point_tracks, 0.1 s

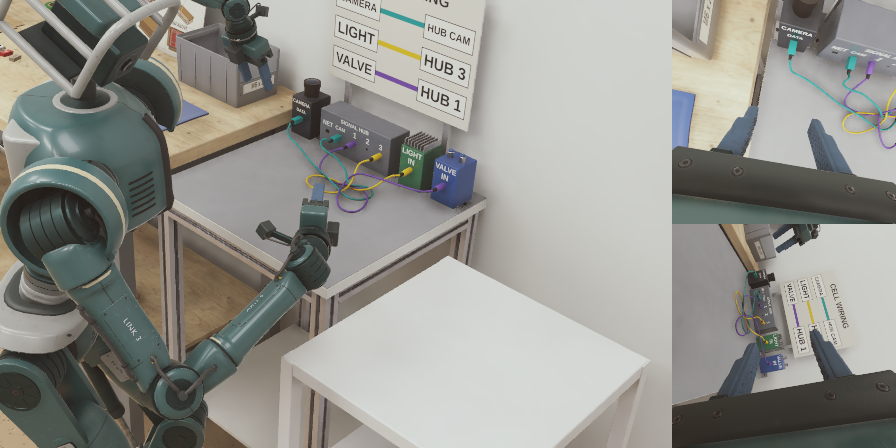R -34 -35 1842, 7 -52 85, 6 -85 -52, 60. L -179 -327 2265, 19 68 70, 73 39 -57, 60. Base. Camera 1100, 6 -85 -52
0: (311.2, 238.8, 1.740)
1: (315.7, 222.4, 1.863)
2: (318.1, 185.5, 1.821)
10: (242.8, 36.2, 2.180)
11: (268.3, 84.6, 2.242)
12: (244.5, 74.0, 2.288)
base: (0.000, 0.000, 0.000)

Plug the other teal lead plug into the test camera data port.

done
